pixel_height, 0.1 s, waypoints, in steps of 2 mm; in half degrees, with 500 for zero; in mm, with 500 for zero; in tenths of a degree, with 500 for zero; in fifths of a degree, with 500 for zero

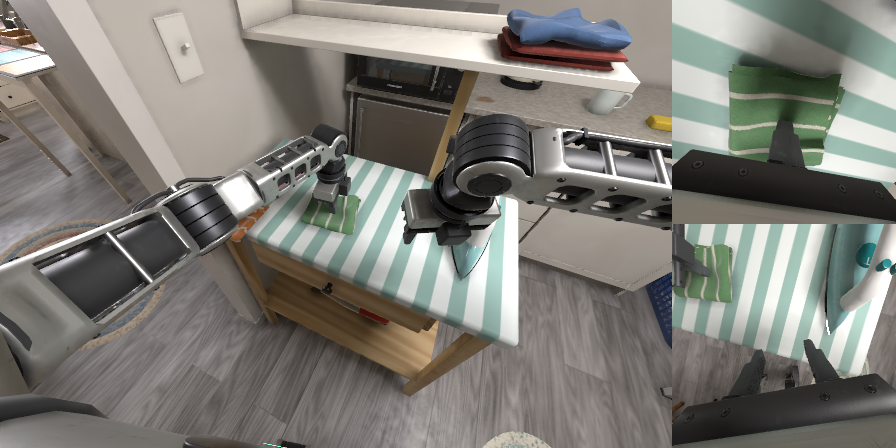R 156 338 270, 4 95 30, 100 -5 3, 54. L -8 480 478, 3 100 9, 32 -10 94, 0. Base. Head 9 49. Camera 1355, 0 75 66, 100 0 0

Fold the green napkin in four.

R426235509 L329212436500500500501 B500500500 E500499
